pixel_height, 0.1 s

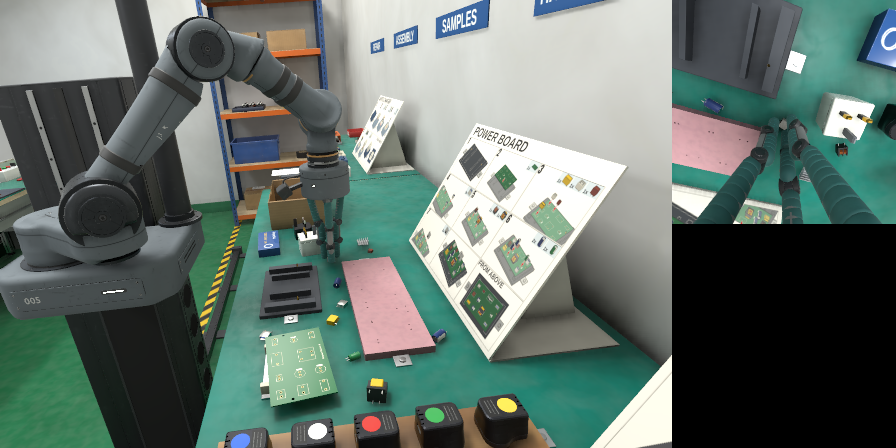R -38 375 788, 0 100 0, -91 0 41, 15. Base. Camera 396, -3 36 93, 100 7 0

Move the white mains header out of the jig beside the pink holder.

R330254018501500499499 B500500500
